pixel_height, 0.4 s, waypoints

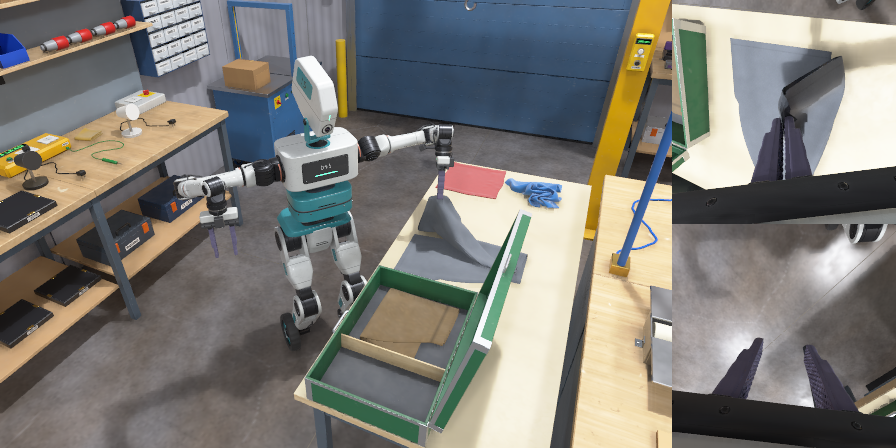R -446 1100 1434, 3 99 -13, 98 0 19, 56. L 383 1083 1743, -6 94 -34, 14 35 93, 4. Base. Camera 1319, -2 57 82, 100 4 0

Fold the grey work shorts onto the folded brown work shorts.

R226252219 L441191236500492500502 B500500467
